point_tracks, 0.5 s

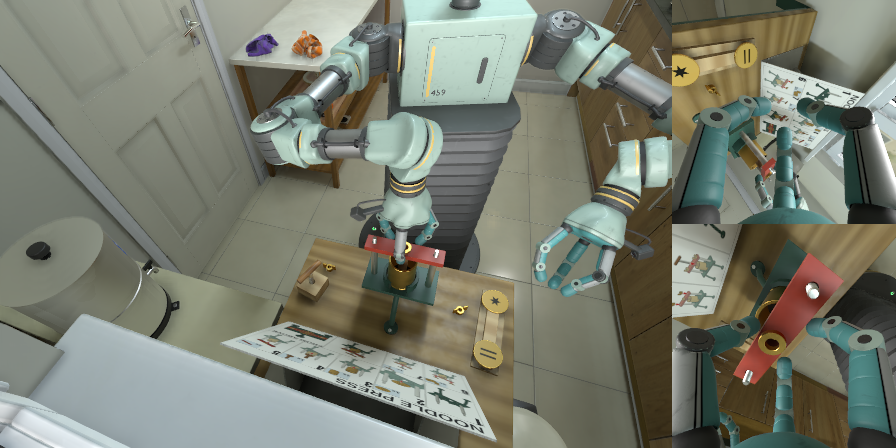R 137 40 668, 11 69 72, 29 -71 64, 52, tips 0 -36 146, 29 18 146, -28 17 146. L 393 103 591, -48 86 18, 32 37 -88, 31, tips 0 24 147, 21 -12 147, -21 -11 146. Base. Camera 774, -8 -63 -77
0: (405.5, 199.0, 0.582)
1: (399.8, 256.7, 0.645)
2: (405.5, 230.0, 0.691)
3: (0.000, -0.036, 0.146)
4: (0.029, 0.018, 0.146)
5: (-0.028, 0.017, 0.146)
10: (596.5, 222.8, 0.568)
11: (567.9, 288.0, 0.568)
12: (542.0, 273.1, 0.613)
13: (0.000, 0.024, 0.147)
14: (0.021, -0.012, 0.147)
15: (-0.021, -0.011, 0.146)
base: (0.000, 0.000, 0.000)

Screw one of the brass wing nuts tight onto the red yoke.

0: (405.7, 186.8, 0.560)
1: (399.5, 247.7, 0.623)
2: (405.8, 220.8, 0.669)
3: (0.000, -0.033, 0.147)
5: (-0.029, 0.017, 0.146)
13: (0.000, 0.023, 0.146)
15: (-0.020, -0.011, 0.147)
